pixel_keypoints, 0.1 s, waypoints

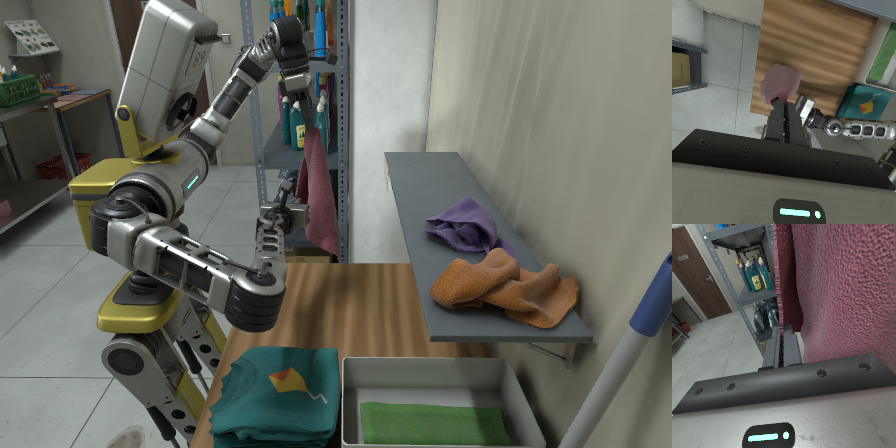R -105 -56 1179, 20 -34 92, 98 8 -18, 3. L -63 -237 1067, 22 88 43, -3 44 -90, 4. Base. Camera 1559, -1 -89 -45

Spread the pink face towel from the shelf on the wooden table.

R447491495457468495463468496 L461274500473351503474350497 B500500500
